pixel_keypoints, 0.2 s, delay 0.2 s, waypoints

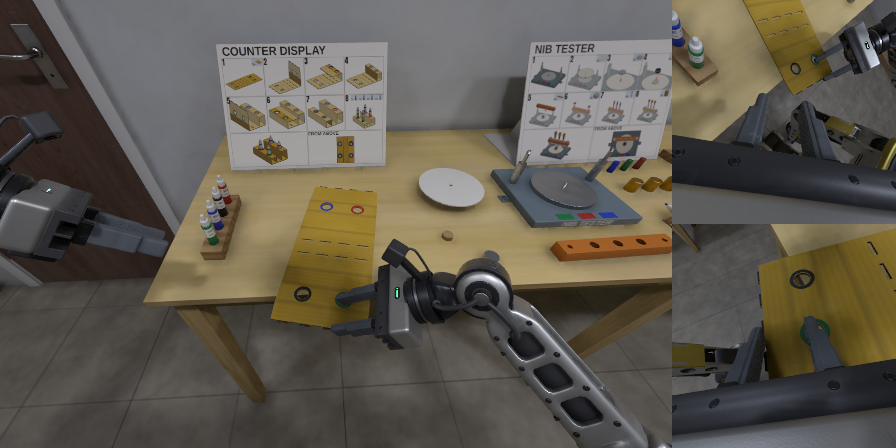R 11 143 441, -81 32 50, 16 -70 70, 42. L -233 22 353, 69 33 64, 58 27 -77, 32. Base. Head 0 45. Camera 1206, 0 -71 -70

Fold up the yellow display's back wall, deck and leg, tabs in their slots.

R577611501503657502509607495 L202466549328530518326513522 B500500500
